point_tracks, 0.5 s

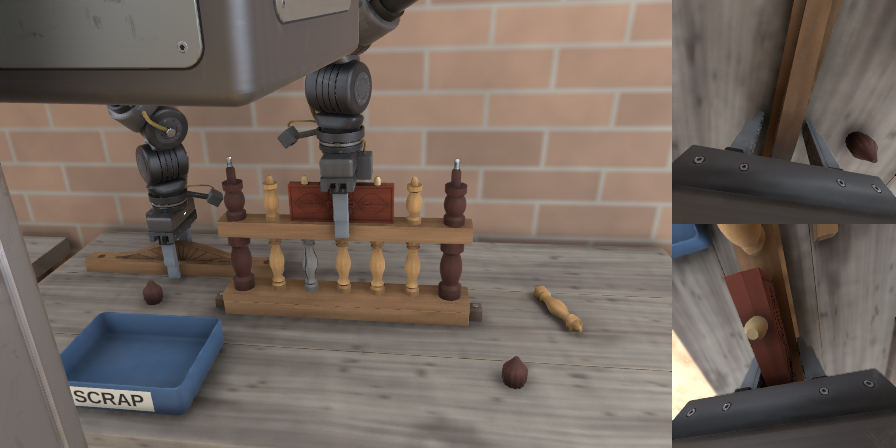R 12 -1 820, 4 91 41, 14 -41 90, 36. L -302 77 1029, 4 91 41, -14 41 -90, 55. Camera 495, -4 -91 -41
0: (340.1, 147.6, 0.771)
1: (340.6, 230.2, 0.795)
2: (345.2, 215.5, 0.845)
10: (169.6, 205.8, 0.979)
11: (172.0, 272.2, 0.995)
12: (187.6, 253.8, 1.062)

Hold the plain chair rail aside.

0: (339.7, 136.3, 0.764)
1: (341.8, 215.2, 0.804)
2: (343.5, 210.1, 0.822)
10: (166.8, 188.8, 0.966)
11: (169.3, 256.4, 0.982)
12: (185.3, 238.7, 1.049)
